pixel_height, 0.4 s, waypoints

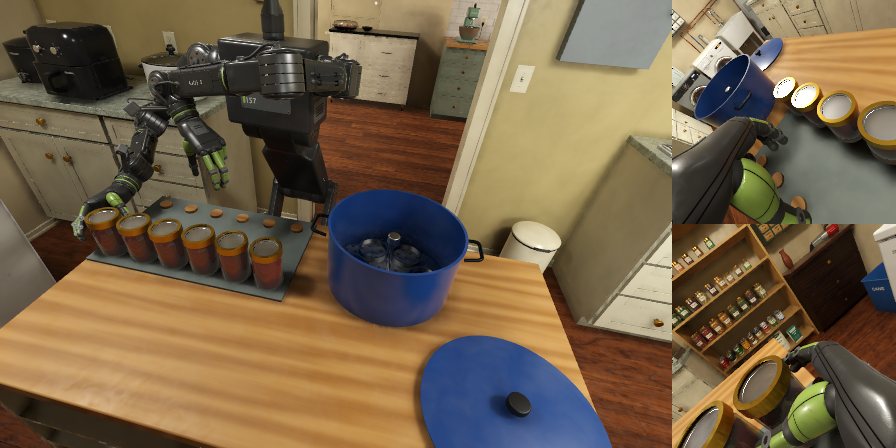R -535 522 638, 51 31 -80, -84 1 -54, 92, tips 15 -7 125, 24 100 126, 6 101 126, -10 40 66, -21 39 59. L -299 416 720, 1 100 -1, -80 2 60, 82, tips 15 2 124, 24 -96 125, 6 -96 125, -10 -40 66, -21 -39 60. Base. Camera 596, 3 60 80, 100 -5 0

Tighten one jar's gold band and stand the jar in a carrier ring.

R107226075500500500485t500509500i500491500m500490500r500500500l500500500 L206176180500500500501i500500500m500500500r500500500l500500500 B500500500
